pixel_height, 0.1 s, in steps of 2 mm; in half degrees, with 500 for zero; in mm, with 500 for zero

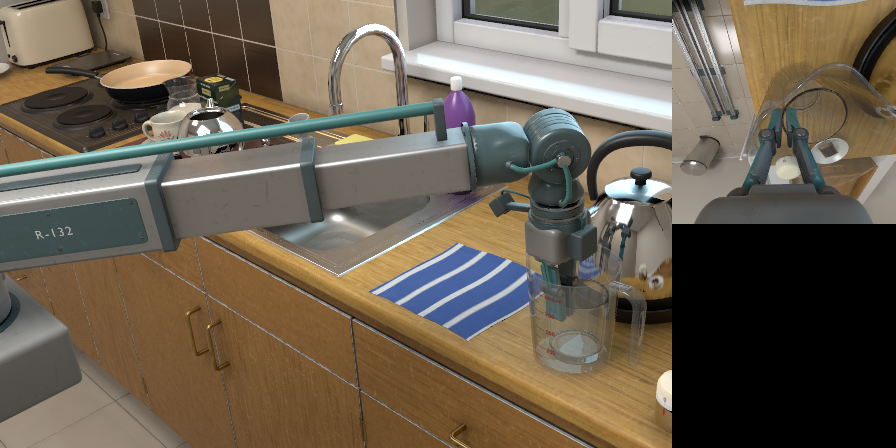R 227 621 938, 5 100 3, 77 -6 63, 5. Camera 1615, -5 45 89, 99 10 0

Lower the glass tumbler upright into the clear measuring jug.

R560305497500500500515
